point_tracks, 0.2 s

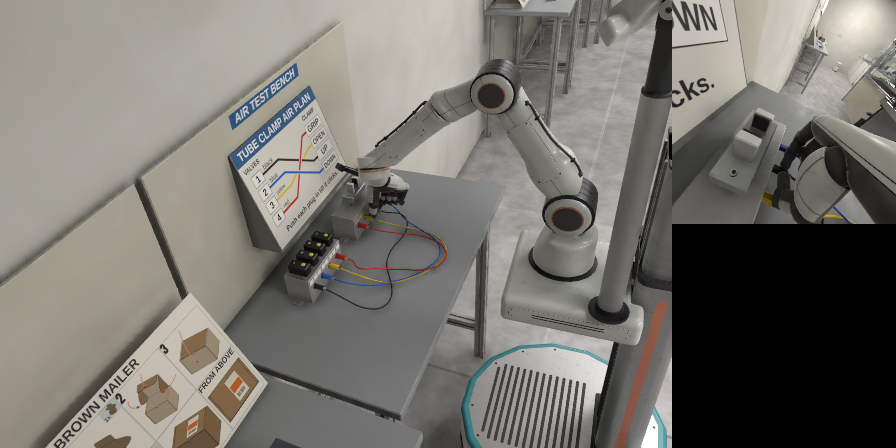R 137 -39 1831, -7 76 64, 51 -53 68, 0, tips 24 53 155, 27 79 157, 10 64 89, -14 61 80, -31 59 72. Base. Camera 1122, -13 -79 -60
0: (381.7, 180.7, 1.754)
1: (375.9, 212.5, 1.824)
2: (378.7, 209.3, 1.838)
3: (0.024, 0.053, 0.155)
4: (0.027, 0.079, 0.157)
5: (0.010, 0.064, 0.089)
6: (-0.014, 0.061, 0.080)
7: (-0.031, 0.059, 0.072)
base: (0.000, 0.000, 0.000)

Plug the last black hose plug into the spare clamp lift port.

0: (378.1, 180.1, 1.758)
1: (372.1, 211.8, 1.828)
2: (375.0, 208.6, 1.842)
3: (0.027, 0.074, 0.143)
4: (0.030, 0.060, 0.145)
5: (0.010, 0.064, 0.090)
6: (-0.015, 0.061, 0.079)
7: (-0.030, 0.059, 0.072)
